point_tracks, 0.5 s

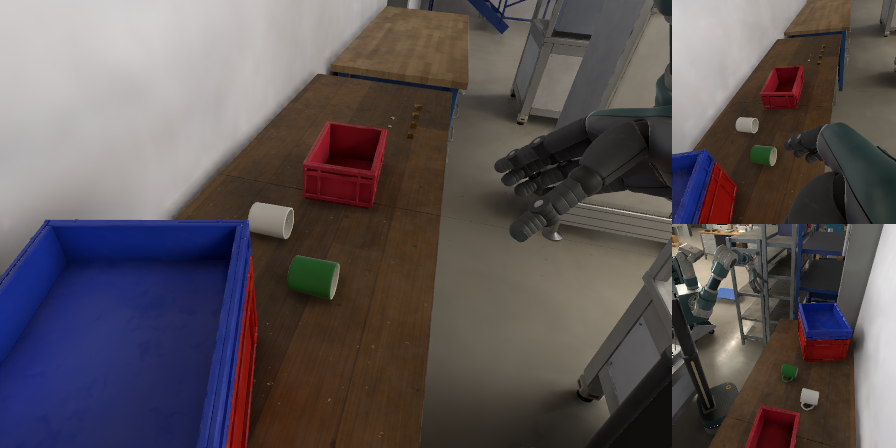R 158 -27 364, -74 46 49, 25 -49 83, 96, tips 15 -12 123, 21 106 124, 4 106 125, -13 107 122, -28 104 102. Camera 1558, 6 -80 -60
0: (672.1, 111.1, 0.305)
1: (524.5, 225.8, 0.315)
2: (509.1, 167.1, 0.412)
3: (0.015, -0.012, 0.123)
4: (0.021, 0.106, 0.124)
5: (0.004, 0.106, 0.125)
6: (-0.013, 0.107, 0.122)
7: (-0.028, 0.104, 0.102)

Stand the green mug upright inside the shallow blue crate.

0: (551.7, 171.3, 0.411)
1: (453.0, 265.0, 0.433)
2: (453.6, 205.1, 0.524)
